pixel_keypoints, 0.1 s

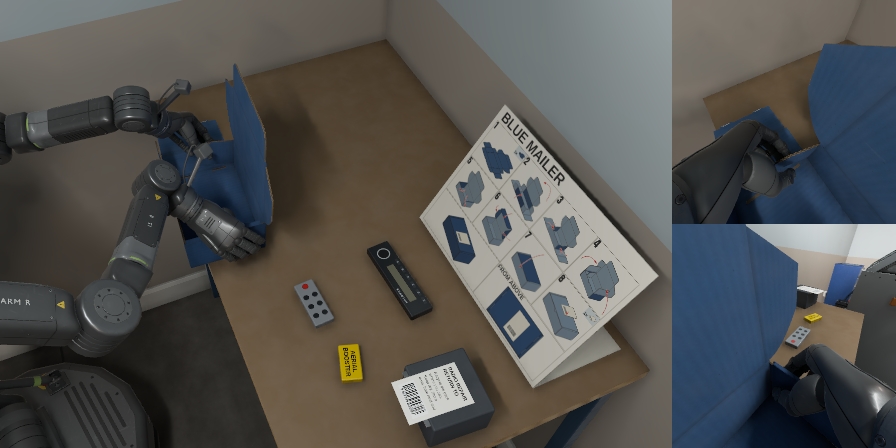R -166 27 1315, 45 28 85, 65 55 -53, 3, tips 19 40 123, 21 61 126, 4 56 125, -12 50 121, -28 54 109. L -280 -161 1440, 55 65 52, 9 58 -81, 15, tips 15 -34 124, 21 -63 125, 4 -64 125, -12 -63 122, -28 -65 109. Base. Camera 1941, 0 -62 -78

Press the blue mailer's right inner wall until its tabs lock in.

R381494502415517500419523503t494517493i500489497m500494497r500498499l500500500 L336329500373393504373387496t501491497i500505499m500502499r500501500l500500500 B500500500
